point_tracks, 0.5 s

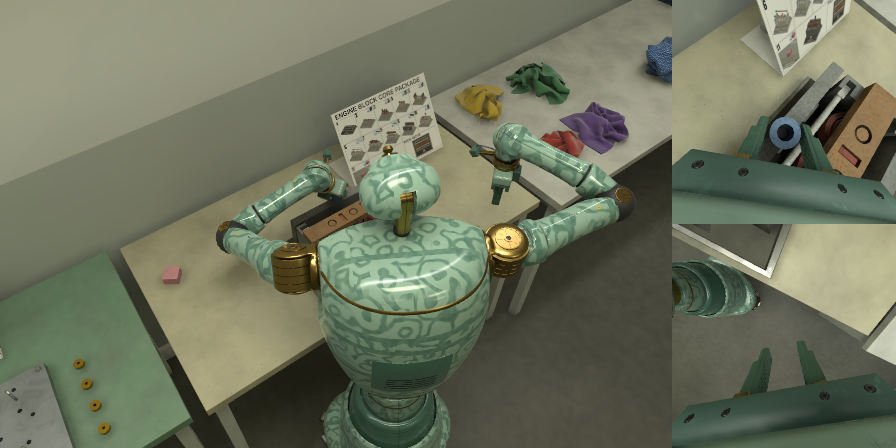R 457 -82 1517, 5 65 76, 29 -74 61, 36. L 2 -106 1715, 28 14 95, 90 30 -31, 44. Base. Camera 2221, -4 -65 -76
0: (503.8, 163.2, 1.425)
1: (494.7, 201.1, 1.500)
2: (496.8, 187.2, 1.534)
10: (324.5, 182.1, 1.601)
11: (344.7, 192.8, 1.705)
12: (326.8, 187.2, 1.725)
base: (0.000, 0.000, 0.000)

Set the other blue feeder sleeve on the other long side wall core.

0: (503.8, 163.2, 1.425)
1: (494.7, 201.1, 1.499)
2: (496.8, 187.2, 1.533)
10: (316.9, 172.8, 1.574)
11: (337.7, 184.7, 1.678)
12: (319.6, 179.2, 1.698)
